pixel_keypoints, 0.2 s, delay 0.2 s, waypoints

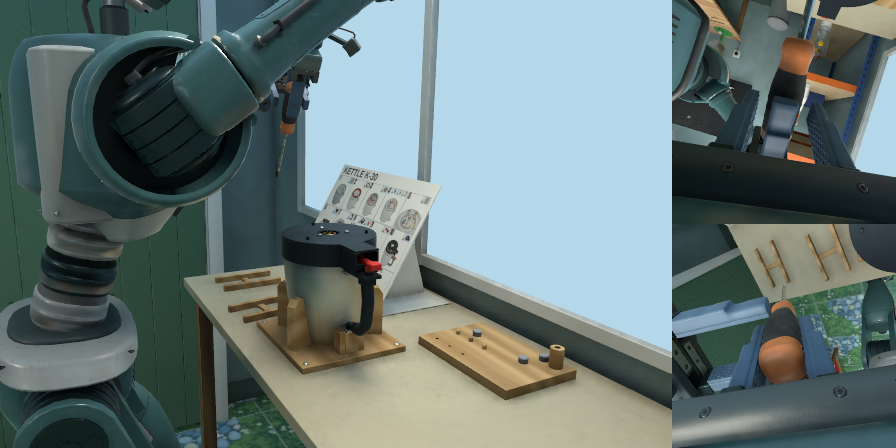R -83 -218 1026, -23 78 59, 23 63 -74, 29. L -85 -229 1037, 24 64 -73, 94 3 33, 46. Base. Camera 1207, 1 -98 -21

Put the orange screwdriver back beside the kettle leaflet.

R467229501453318490456326510 L445279489462324481448321494 B499500500
